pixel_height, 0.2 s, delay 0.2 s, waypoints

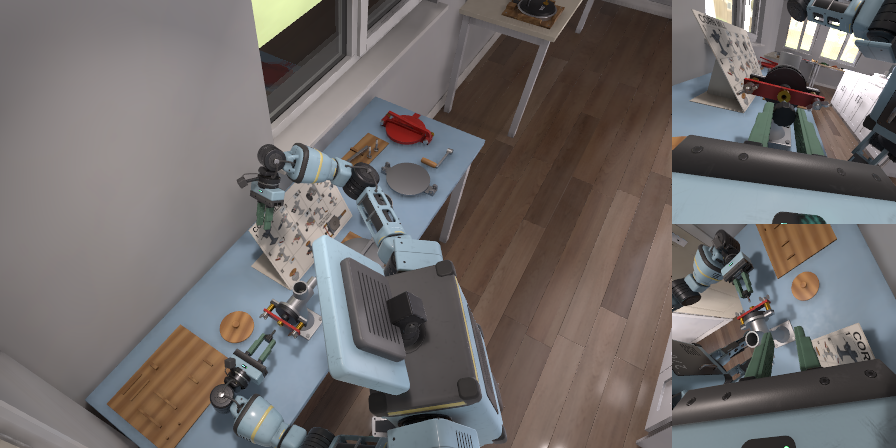R -239 1174 895, -17 82 -55, -68 30 67, 28. L -229 1391 606, 53 0 85, 85 -1 -53, 28. Base. Camera 1561, -1 80 60, 100 1 0

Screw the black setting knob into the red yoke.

R262223387500500500500 L266340170500500500472 B500500500
